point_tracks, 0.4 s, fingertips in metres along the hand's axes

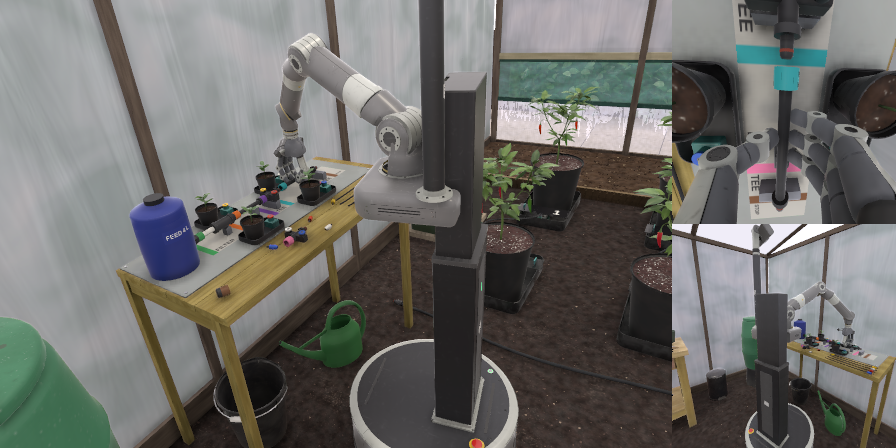R -168 -190 1957, 4 86 52, -81 -28 52, 10, tips 0 -18 175, 30 15 178, 0 15 178, -30 15 178. Base. Camera 794, -11 -88 -47
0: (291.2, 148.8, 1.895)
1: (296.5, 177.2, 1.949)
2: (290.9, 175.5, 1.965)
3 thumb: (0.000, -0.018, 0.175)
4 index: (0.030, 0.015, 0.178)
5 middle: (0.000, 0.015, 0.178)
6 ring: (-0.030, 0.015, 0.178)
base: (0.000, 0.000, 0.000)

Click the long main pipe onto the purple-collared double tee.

0: (289.0, 150.6, 1.885)
1: (294.1, 178.4, 1.945)
2: (290.3, 177.3, 1.955)
3 thumb: (0.000, 0.001, 0.166)
4 index: (0.030, 0.004, 0.174)
5 middle: (0.000, 0.004, 0.174)
6 ring: (-0.030, 0.004, 0.174)
